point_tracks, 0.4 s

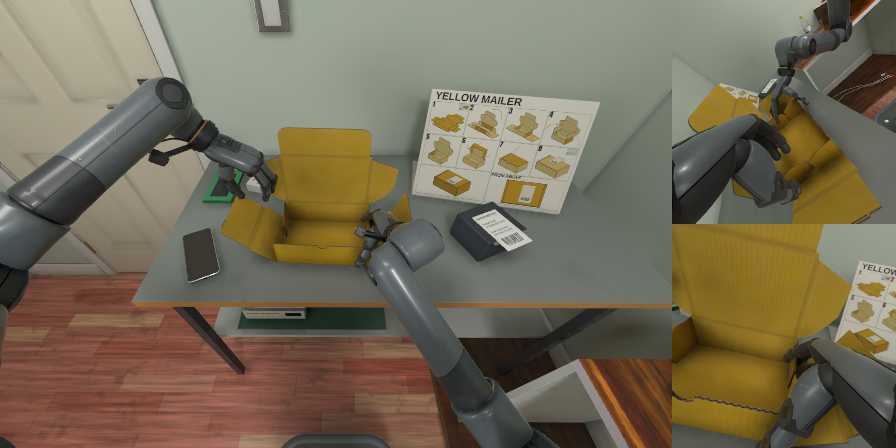R 68 40 661, -40 48 78, 24 -76 60, 96, tips 17 -19 118, 30 111 121, 6 117 120, -18 106 121. L -187 -69 605, 6 64 77, -100 1 7, 40, tips 17 -18 124, 26 -75 125, 6 -75 125, -13 -40 67. Base. Head 0 47. Camera 555, 0 -68 -73
0: (390.0, 214.4, 0.567)
1: (358.3, 259.0, 0.626)
2: (366.7, 221.2, 0.696)
3: (0.017, -0.019, 0.118)
4: (0.030, 0.111, 0.121)
5: (0.006, 0.117, 0.120)
6: (-0.018, 0.106, 0.121)
10: (233.7, 146.7, 0.513)
11: (239.2, 192.5, 0.607)
12: (265.3, 192.0, 0.603)
13: (0.017, -0.018, 0.124)
14: (0.026, -0.075, 0.125)
15: (0.006, -0.075, 0.125)
16: (-0.013, -0.040, 0.067)
base: (0.000, 0.000, 0.000)
head: (0.000, 0.820)

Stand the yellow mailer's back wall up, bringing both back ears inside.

0: (389.0, 214.8, 0.572)
1: (357.5, 259.9, 0.628)
2: (365.5, 222.8, 0.700)
3: (0.017, -0.018, 0.118)
4: (0.029, 0.109, 0.121)
5: (0.006, 0.111, 0.123)
10: (211.6, 139.2, 0.501)
11: (220.2, 189.8, 0.590)
12: (247.0, 188.8, 0.585)
